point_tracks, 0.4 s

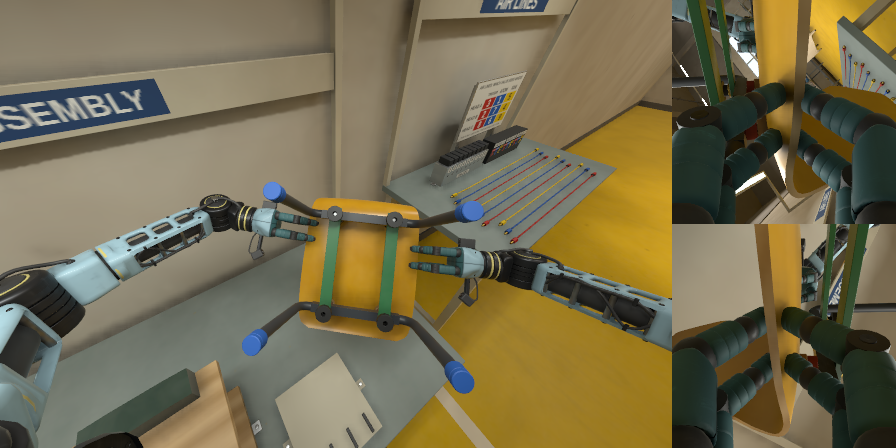R 180 76 510, -98 -9 16, -15 -11 -98, 0, tips 19 -11 131, 19 5 130, -19 6 130, -19 -10 130. L -59 16 536, 98 19 6, -6 4 100, 1, tips 18 11 130, 19 -6 130, -19 -7 131, -19 10 130. Base. Camera 1502, 0 -72 -70
0: (470.9, 262.5, 0.491)
1: (413.2, 256.1, 0.520)
2: (414.9, 256.5, 0.500)
3: (0.019, -0.011, 0.131)
4: (0.019, 0.005, 0.130)
5: (-0.019, 0.006, 0.130)
6: (-0.019, -0.010, 0.130)
10: (260.2, 220.2, 0.529)
11: (310.5, 229.7, 0.546)
12: (310.1, 229.6, 0.526)
13: (0.018, 0.011, 0.130)
14: (0.019, -0.006, 0.130)
15: (-0.019, -0.007, 0.131)
16: (-0.019, 0.010, 0.130)
base: (0.000, 0.000, 0.000)

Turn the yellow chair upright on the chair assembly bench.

0: (467.1, 265.0, 0.494)
1: (410.2, 255.7, 0.523)
2: (411.3, 259.2, 0.504)
3: (0.019, 0.017, 0.114)
4: (0.019, -0.027, 0.106)
5: (-0.019, -0.030, 0.102)
6: (-0.019, 0.027, 0.102)
10: (254.0, 225.8, 0.515)
11: (306.5, 230.6, 0.535)
12: (305.8, 233.6, 0.516)
13: (0.018, -0.016, 0.112)
14: (0.019, 0.023, 0.111)
15: (-0.019, 0.027, 0.107)
16: (-0.019, -0.030, 0.093)
